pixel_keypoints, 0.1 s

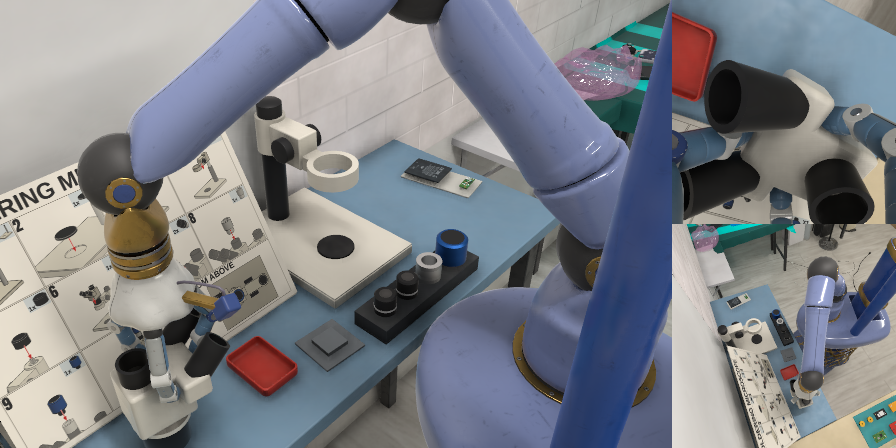R -187 158 751, 3 81 58, -78 39 -49, 54, tips 0 -30 144, 34 17 146, -33 16 146. Base. Camera 678, -2 -81 -59

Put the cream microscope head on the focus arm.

R313568489357673485311710495t500526488i458479476m542481476 B500500500
